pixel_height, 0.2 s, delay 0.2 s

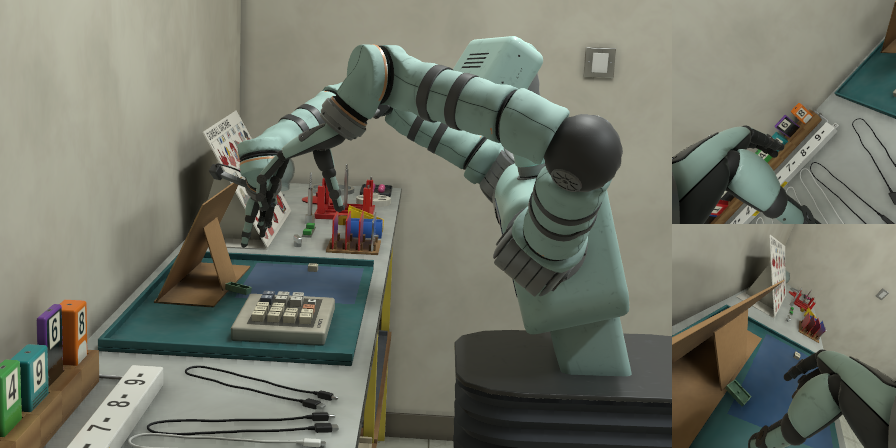R -139 481 2041, -22 97 8, 34 0 94, 47, tips 13 -1 105, 13 82 105, 6 36 62. L -37 300 1476, 0 100 0, 100 0 -9, 81, tips 13 10 103, 18 -89 104, 3 -90 105. Base. Camera 616, 1 22 98, 100 -3 0

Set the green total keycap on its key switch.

R249235129509506525482t500510500i500489500m500500500 B500500500
